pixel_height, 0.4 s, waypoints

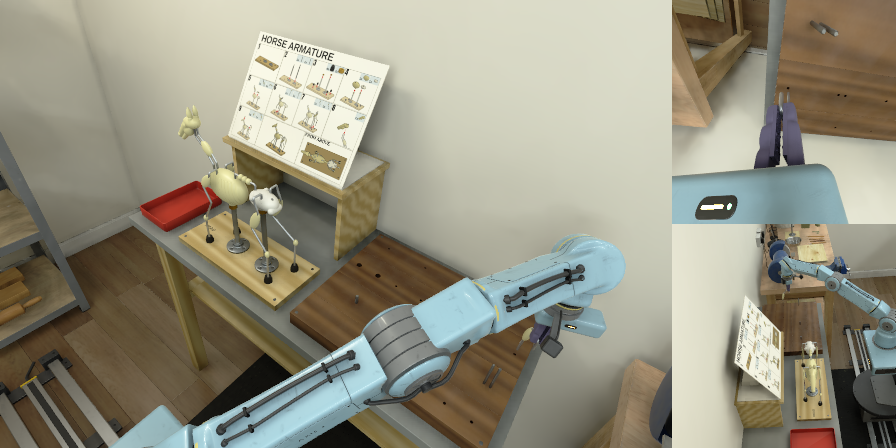R 413 589 440, 0 100 2, -96 0 29, 4. Base. Camera 714, 3 61 79, 100 -6 0

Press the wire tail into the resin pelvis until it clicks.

R468288173500554501496 B500500500
